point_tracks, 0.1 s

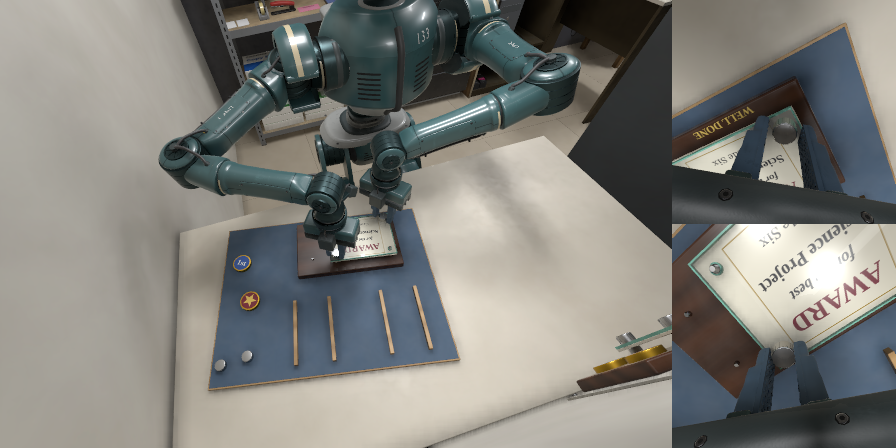R -1 66 718, 8 59 81, 95 19 -24, 21. L 119 -23 771, 8 59 81, 82 42 -39, 30. Base. Camera 685, -8 -58 -81
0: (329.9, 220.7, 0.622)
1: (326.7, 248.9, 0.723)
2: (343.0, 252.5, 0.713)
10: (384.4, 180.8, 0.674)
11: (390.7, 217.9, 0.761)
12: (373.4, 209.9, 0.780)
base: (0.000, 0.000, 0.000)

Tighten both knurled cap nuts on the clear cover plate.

0: (330.3, 220.3, 0.622)
1: (332.0, 248.1, 0.723)
2: (338.2, 252.7, 0.714)
10: (384.4, 180.8, 0.674)
11: (392.0, 214.6, 0.766)
12: (372.2, 213.1, 0.774)
